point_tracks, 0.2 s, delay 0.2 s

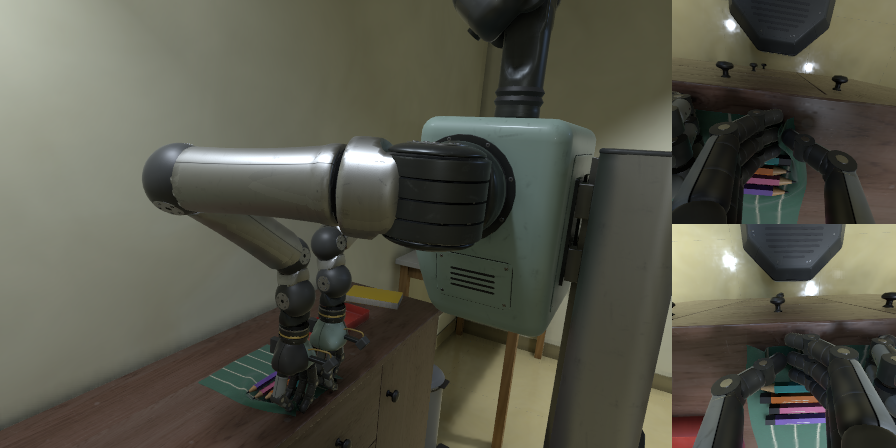R -18 348 988, -6 98 20, -52 14 -84, 0, tips 0 -6 140, 23 10 144, 0 10 144, -23 11 144. L -91 364 889, -6 97 22, -52 16 -84, 0, tips 0 6 140, 23 -10 144, 0 -11 144, -23 -10 144. Base. Camera 1359, 5 -98 -21
0: (330.0, 328.2, 0.964)
1: (329.5, 376.1, 0.996)
2: (324.7, 380.0, 0.979)
3: (0.000, -0.006, 0.140)
4: (0.023, 0.010, 0.144)
5: (0.000, 0.010, 0.144)
6: (-0.023, 0.011, 0.144)
10: (292.3, 349.2, 0.863)
11: (287.1, 405.8, 0.881)
12: (293.1, 400.9, 0.898)
13: (0.000, 0.006, 0.140)
14: (0.023, -0.010, 0.144)
15: (0.000, -0.011, 0.144)
16: (-0.023, -0.010, 0.144)
base: (0.000, 0.000, 0.000)

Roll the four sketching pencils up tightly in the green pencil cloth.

0: (329.5, 328.6, 0.964)
1: (329.1, 376.5, 0.996)
2: (324.3, 380.4, 0.979)
3: (0.000, -0.001, 0.139)
4: (0.023, 0.006, 0.144)
5: (0.000, 0.007, 0.144)
6: (-0.023, 0.007, 0.144)
10: (292.2, 349.1, 0.864)
11: (286.9, 405.8, 0.882)
12: (292.9, 400.9, 0.898)
13: (0.000, 0.002, 0.138)
14: (0.023, -0.006, 0.143)
15: (0.000, -0.007, 0.144)
16: (-0.023, -0.006, 0.143)
